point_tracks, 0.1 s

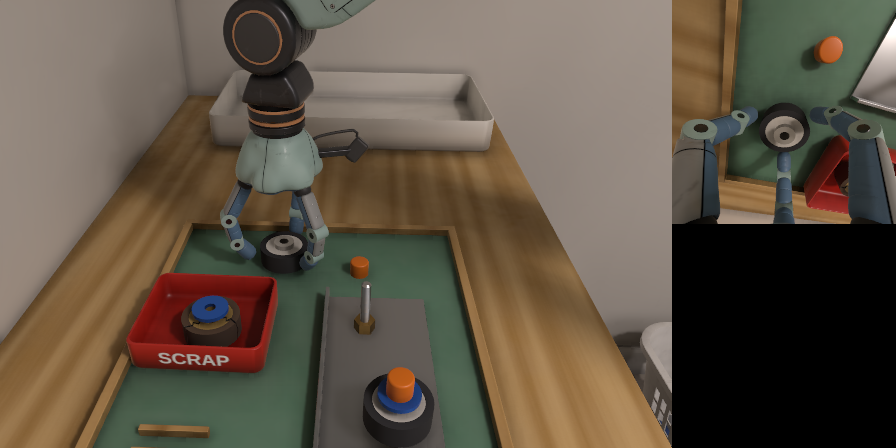R -63 23 670, 0 84 54, -28 51 -81, 68, tips 0 -42 147, 36 21 147, -36 21 146. Base. Camera 422, 1 -84 -54
0: (277.8, 151.8, 0.606)
1: (295.3, 223.6, 0.706)
2: (269.3, 263.1, 0.635)
3: (0.000, -0.042, 0.147)
4: (0.036, 0.021, 0.147)
5: (-0.036, 0.021, 0.146)
base: (0.000, 0.000, 0.000)

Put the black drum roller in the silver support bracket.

0: (277.7, 151.7, 0.606)
1: (293.8, 225.6, 0.702)
2: (270.9, 260.5, 0.639)
3: (0.000, -0.036, 0.147)
4: (0.032, 0.018, 0.147)
5: (-0.032, 0.019, 0.146)
